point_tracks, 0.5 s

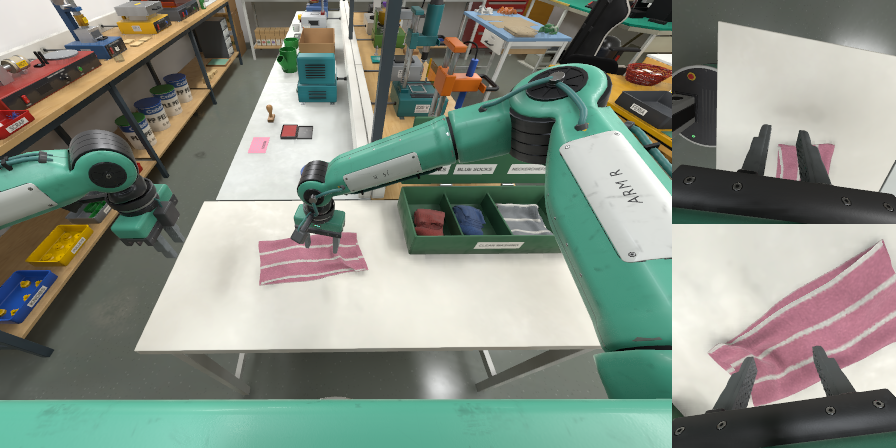R -37 56 670, 0 66 76, -97 -17 15, 64. L -337 44 534, 0 65 76, 0 -76 65, 29. Base. Head 0 49. Camera 628, 0 -66 -75
0: (318.5, 212.9, 0.580)
1: (336.3, 247.4, 0.664)
2: (305.3, 241.5, 0.676)
10: (139.0, 203.2, 0.443)
11: (177.3, 234.8, 0.550)
12: (167.6, 254.1, 0.518)
base: (0.000, 0.000, 0.000)
head: (-0.001, 0.849)

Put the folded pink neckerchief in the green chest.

0: (307.5, 217.6, 0.617)
1: (326.7, 245.6, 0.710)
2: (294.8, 248.0, 0.704)
10: (139.1, 203.2, 0.443)
11: (177.3, 234.8, 0.550)
12: (167.7, 254.1, 0.518)
